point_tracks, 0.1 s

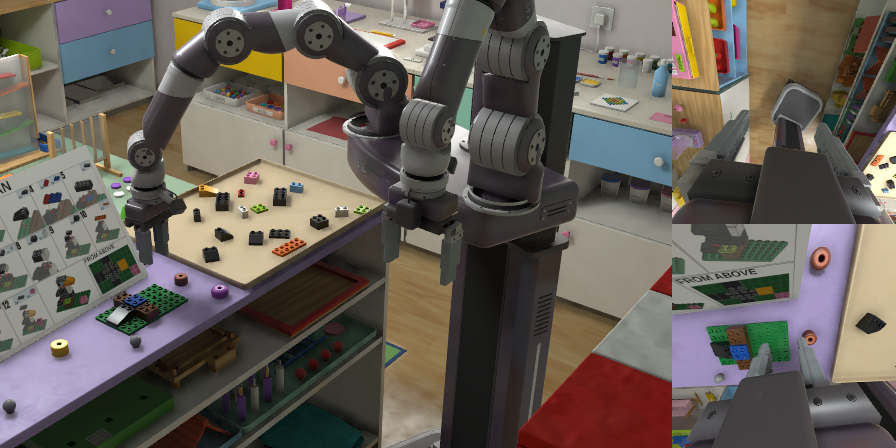R -368 58 1920, -1 89 45, 50 -38 78, 38. L 126 60 1433, -1 89 46, -76 -30 57, 94. Base. Camera 1777, 1 -89 -45
0: (148.1, 198.1, 1.866)
1: (143.4, 257.8, 1.897)
2: (162.1, 246.0, 1.943)
10: (422.4, 190.5, 1.378)
11: (388.3, 250.6, 1.465)
12: (449.7, 275.1, 1.400)
base: (0.000, 0.000, 0.000)

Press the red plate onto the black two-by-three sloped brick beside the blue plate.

0: (158.5, 188.4, 1.909)
1: (154.9, 246.9, 1.941)
2: (171.5, 234.9, 1.988)
10: (422.3, 190.5, 1.378)
11: (388.1, 250.6, 1.465)
12: (449.5, 275.1, 1.400)
